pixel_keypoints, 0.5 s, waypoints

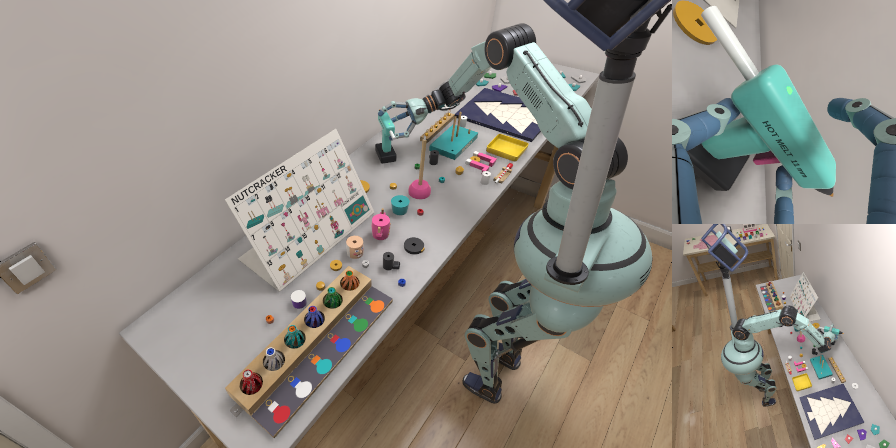R 183 -357 1544, -90 41 16, -36 -89 27, 88, tips 0 -52 147, 45 26 146, -45 26 146. Base. Camera 970, -6 -71 -70

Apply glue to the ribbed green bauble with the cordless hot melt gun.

R580329500554367501545336499t500509500i492496500m507496500 B500500500
